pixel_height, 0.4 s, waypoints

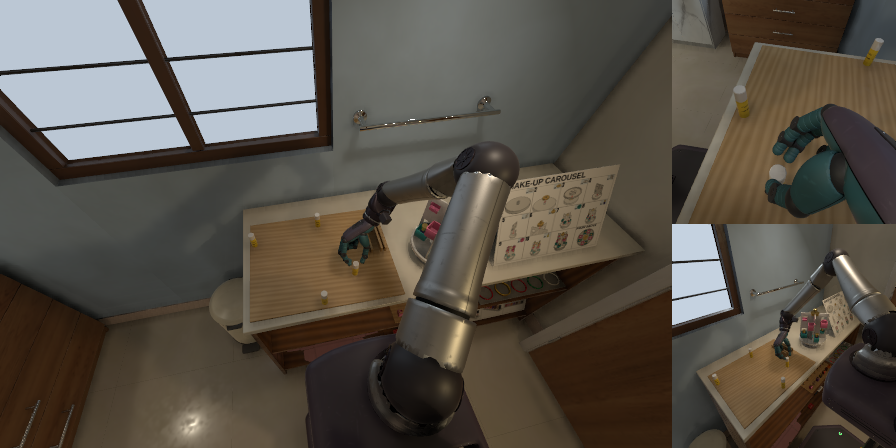R 64 762 447, 9 86 -50, -100 9 -3, 25, tips 15 27 124, 24 67 125, 6 67 125, -10 40 66, -21 39 59. Base. Head -11 52. Camera 852, 0 79 61, 100 0 0

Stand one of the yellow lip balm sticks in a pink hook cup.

R354263068501500500491t500505500i500495500m500495500r501500501l500500500 B500500500 E501500
